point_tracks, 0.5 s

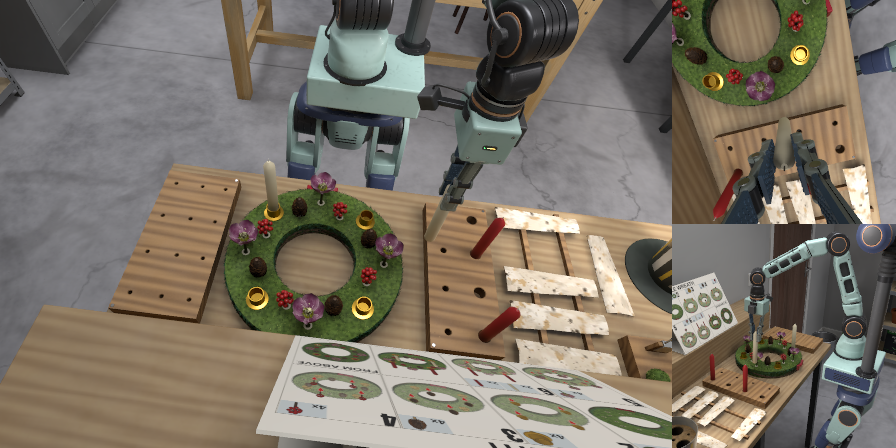R 190 -51 650, -7 56 83, 9 -82 56, 21. Base. Camera 716, 7 -55 -83
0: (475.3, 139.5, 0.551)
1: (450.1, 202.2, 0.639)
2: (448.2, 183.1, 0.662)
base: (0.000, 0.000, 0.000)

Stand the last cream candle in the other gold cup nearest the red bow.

0: (401.7, 111.5, 0.592)
1: (387.5, 172.5, 0.682)
2: (387.4, 157.7, 0.702)
